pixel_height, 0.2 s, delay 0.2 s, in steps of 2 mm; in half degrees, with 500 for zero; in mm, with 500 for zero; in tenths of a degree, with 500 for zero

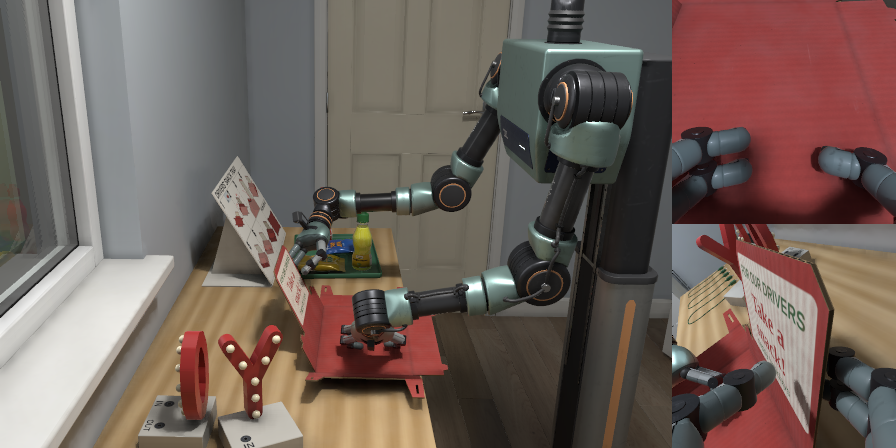R -79 600 1409, -26 43 -86, -81 39 44, 18, tips 0 -15 141, 12 19 144, -12 21 145. L 89 722 1291, 7 69 72, 99 2 -13, 43, tips 0 31 129, 12 -30 130, -12 -29 130. Base. Camera 1485, 0 32 95, 100 -1 0

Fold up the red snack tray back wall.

R309267446508483512508t500496503i500501502m500501501 L373346377500500497509t500500501i500500500m500482507 B500500500
